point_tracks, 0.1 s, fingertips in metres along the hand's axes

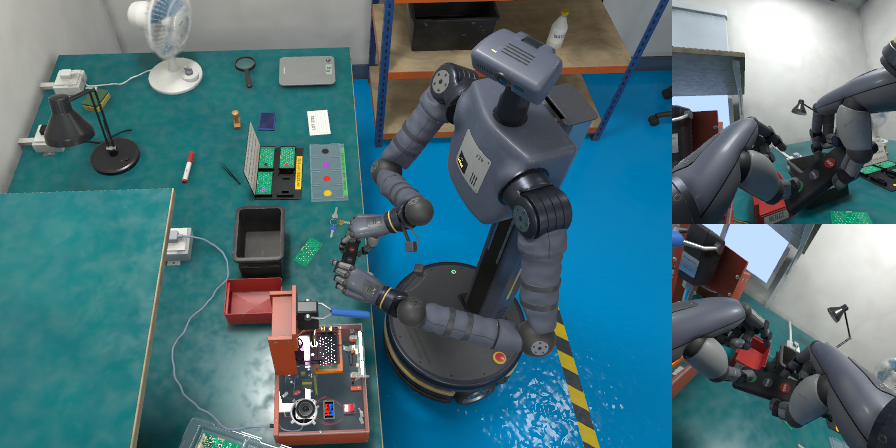R 41 73 1585, -37 61 70, -93 -24 -28, 20, tips 14 23 124, 14 69 125, 6 45 63, -10 43 56, -22 41 51. L 17 113 1549, -52 -26 81, 71 39 58, 27, tips 15 -18 125, 15 -76 125, 6 -44 74, -10 -41 66, -22 -40 60. Base. Camera 1542, 0 -59 -81
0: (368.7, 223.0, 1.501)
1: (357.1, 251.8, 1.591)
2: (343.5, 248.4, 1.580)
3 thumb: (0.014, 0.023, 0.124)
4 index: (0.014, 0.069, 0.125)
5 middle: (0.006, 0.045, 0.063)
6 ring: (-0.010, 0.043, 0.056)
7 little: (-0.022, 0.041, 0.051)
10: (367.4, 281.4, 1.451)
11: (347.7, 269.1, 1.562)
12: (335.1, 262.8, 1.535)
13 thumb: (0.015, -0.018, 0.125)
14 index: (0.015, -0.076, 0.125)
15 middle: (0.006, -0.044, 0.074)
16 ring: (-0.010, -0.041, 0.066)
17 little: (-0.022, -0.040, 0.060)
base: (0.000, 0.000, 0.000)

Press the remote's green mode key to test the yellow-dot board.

0: (368.8, 222.9, 1.501)
1: (354.6, 251.1, 1.588)
2: (346.3, 249.0, 1.581)
3 thumb: (0.016, 0.048, 0.116)
4 index: (0.019, 0.043, 0.117)
6 ring: (-0.010, 0.042, 0.056)
10: (366.5, 281.4, 1.457)
11: (347.0, 269.2, 1.569)
12: (334.4, 263.0, 1.541)
13 thumb: (0.015, -0.017, 0.125)
14 index: (0.015, -0.075, 0.125)
